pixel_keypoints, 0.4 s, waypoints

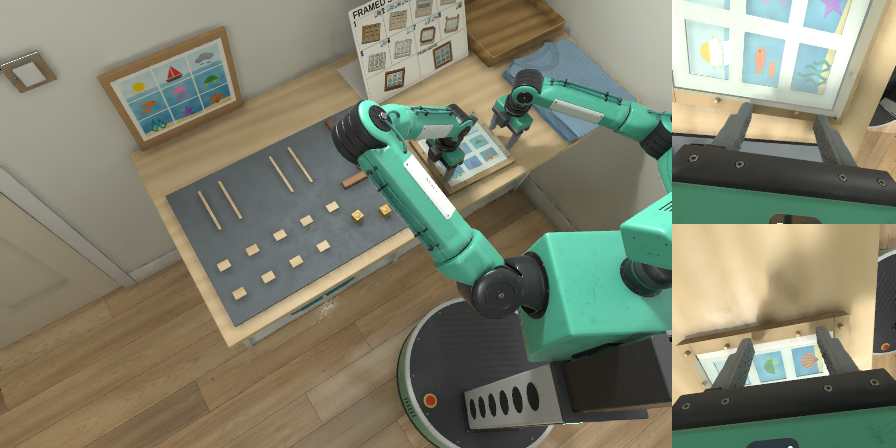R 501 -268 1400, 0 45 90, 49 78 -39, 71. L 301 -164 1350, 2 44 90, 49 78 -40, 70. Base. Camera 1188, 3 -42 -91

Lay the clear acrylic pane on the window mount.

R675331505653355503669384505 L610379504610431506595401503 B500500500
